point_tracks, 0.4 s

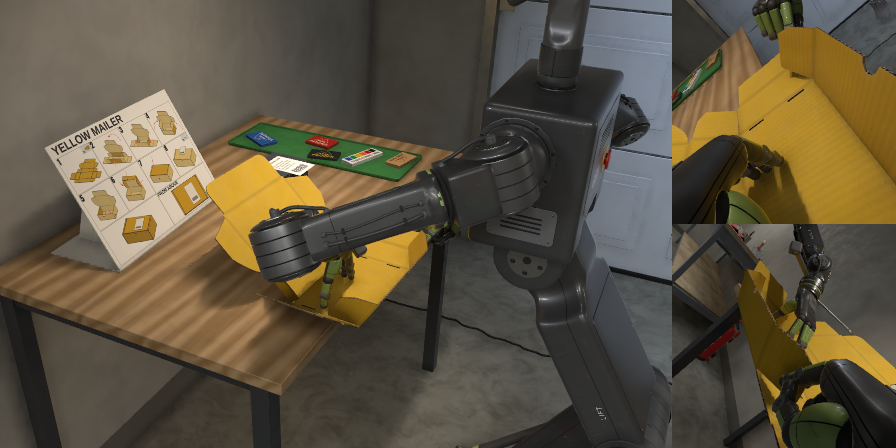R 219 50 1663, -50 80 31, -69 -15 -71, 0, tips 33 78 95, 29 105 125, 6 40 64, -10 38 58, -22 38 54. L 2 132 1506, 0 86 50, -44 45 -78, 96, tips 16 11 123, 21 -105 125, 3 -108 126, -13 -107 122, -28 -103 103. Base. Camera 1655, 1 -88 -48
0: (460.0, 202.0, 1.625)
1: (433.3, 245.4, 1.670)
2: (428.1, 244.2, 1.656)
3: (0.033, 0.078, 0.095)
4: (0.029, 0.105, 0.125)
5: (0.006, 0.040, 0.064)
6: (-0.010, 0.038, 0.058)
7: (-0.022, 0.038, 0.054)
10: (336.1, 237.5, 1.445)
11: (323.2, 302.1, 1.461)
12: (347.8, 272.8, 1.551)
13: (0.016, 0.011, 0.123)
14: (0.021, -0.105, 0.125)
15: (0.003, -0.108, 0.126)
16: (-0.013, -0.107, 0.122)
17: (-0.028, -0.103, 0.103)
base: (0.000, 0.000, 0.000)

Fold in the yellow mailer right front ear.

0: (436.4, 192.8, 1.620)
1: (416.3, 240.5, 1.657)
2: (411.7, 240.3, 1.641)
4: (0.029, 0.112, 0.119)
5: (0.005, 0.040, 0.064)
6: (-0.010, 0.037, 0.059)
7: (-0.022, 0.038, 0.055)
10: (336.6, 240.9, 1.451)
11: (323.8, 305.6, 1.463)
12: (348.2, 277.1, 1.555)
13: (0.017, 0.008, 0.123)
14: (0.021, -0.105, 0.124)
15: (0.003, -0.107, 0.125)
17: (-0.028, -0.104, 0.102)
